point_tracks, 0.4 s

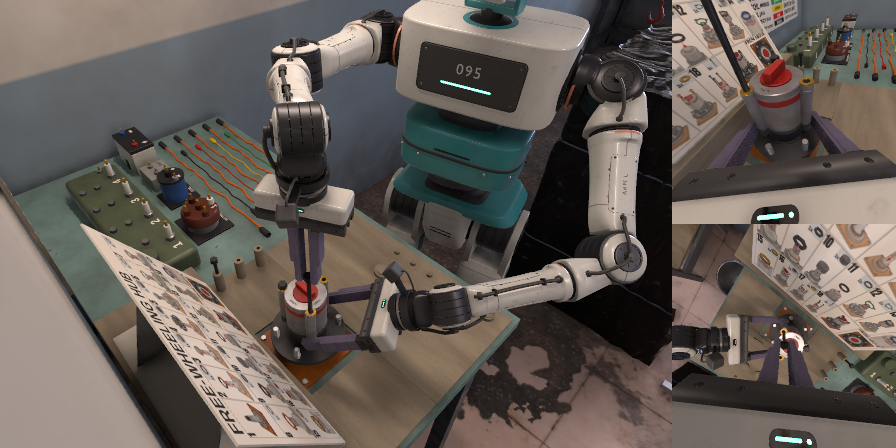R -44 77 698, 0 73 68, -95 -21 22, 14. L -33 185 847, -83 20 51, 27 -65 70, 95. Base. Camera 1602, 1 -73 -68
0: (304.1, 215.1, 0.617)
1: (317.5, 274.1, 0.695)
2: (297.3, 269.2, 0.702)
10: (372.7, 313.5, 0.785)
11: (326.3, 296.4, 0.887)
12: (308.1, 345.1, 0.806)
base: (0.000, 0.000, 0.000)

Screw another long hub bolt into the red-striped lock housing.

0: (304.2, 217.3, 0.619)
1: (315.5, 275.3, 0.698)
2: (299.4, 271.3, 0.704)
10: (373.2, 313.5, 0.785)
11: (326.0, 298.3, 0.884)
12: (309.4, 343.0, 0.809)
